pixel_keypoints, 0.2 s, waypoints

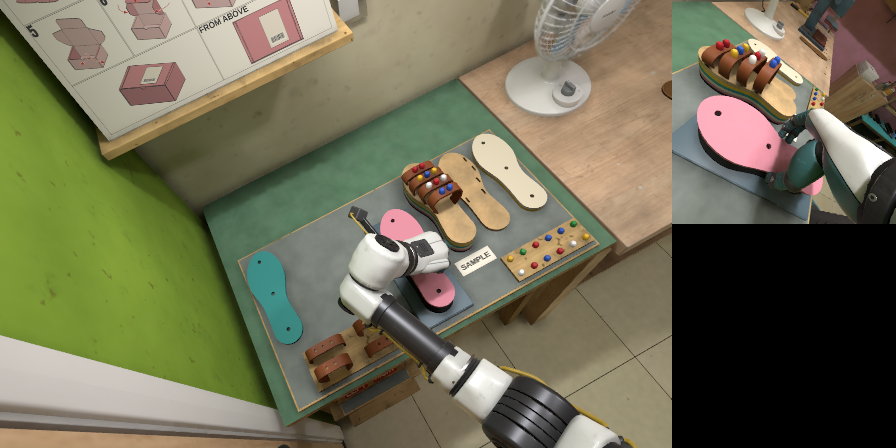R 176 77 863, 14 41 90, 87 -48 9, 54, tips 16 7 124, 24 77 126, 6 75 125, -10 43 56, -22 42 51. Base. Camera 896, -17 -46 -87

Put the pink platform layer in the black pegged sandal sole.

R585520504570565503595544502t500511500i500496500m500495499r500500500l501499500 B500500500
